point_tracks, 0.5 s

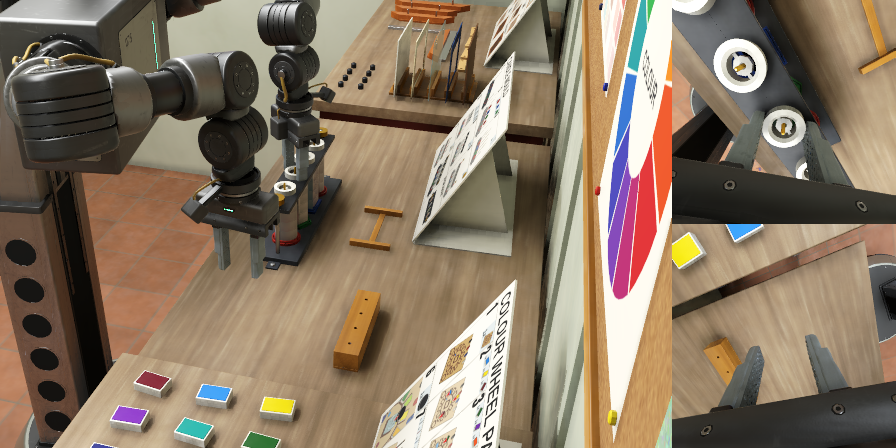R -141 60 1201, -2 85 52, -93 -21 32, 44. L -79 -107 1574, -2 85 52, 52 45 -72, 40. Base. Camera 860, 2 -85 -52
0: (235.8, 192.7, 1.138)
1: (259.0, 268.2, 1.191)
2: (220.7, 258.5, 1.211)
10: (293.8, 110.9, 1.511)
11: (302.0, 174.4, 1.552)
12: (287.0, 162.0, 1.595)
base: (0.000, 0.000, 0.000)

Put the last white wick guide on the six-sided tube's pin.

0: (235.7, 192.6, 1.138)
1: (258.9, 268.2, 1.191)
2: (220.7, 258.5, 1.211)
10: (293.9, 111.1, 1.511)
11: (304.6, 176.7, 1.545)
12: (284.7, 160.2, 1.602)
